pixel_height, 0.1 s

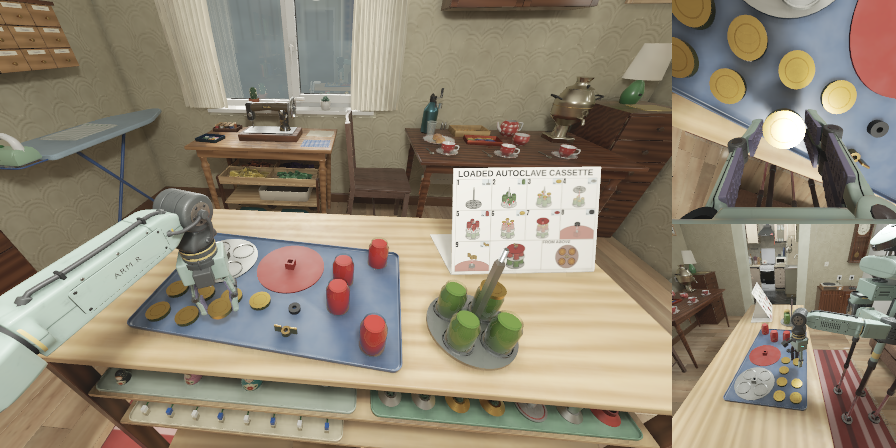R -264 488 394, -1 100 0, 94 0 35, 51. Base. Camera 559, 0 57 82, 100 0 0

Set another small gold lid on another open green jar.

R236296098500491499491 B500500500
